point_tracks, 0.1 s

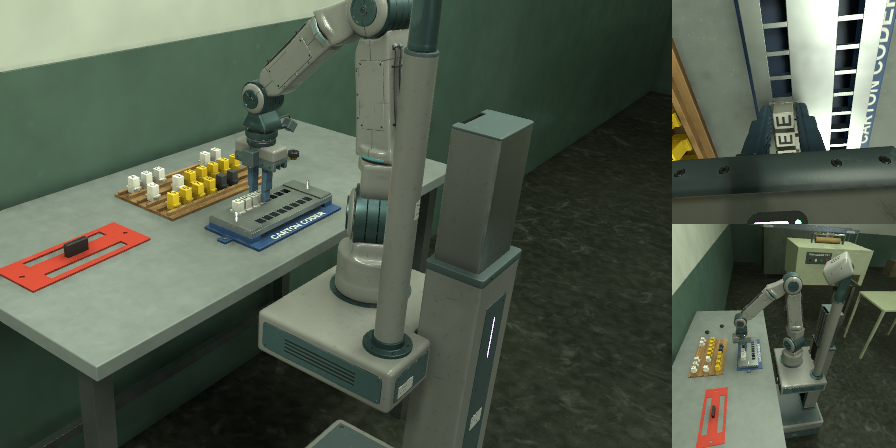R -169 -66 1674, -7 90 43, 81 31 -50, 24. Base. Camera 723, 7 -90 -43
0: (260.2, 141.8, 1.622)
1: (251.0, 190.2, 1.685)
2: (266.1, 196.0, 1.663)
base: (0.000, 0.000, 0.000)

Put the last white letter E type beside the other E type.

0: (260.2, 141.8, 1.622)
1: (249.1, 189.5, 1.688)
2: (268.2, 196.7, 1.660)
base: (0.000, 0.000, 0.001)
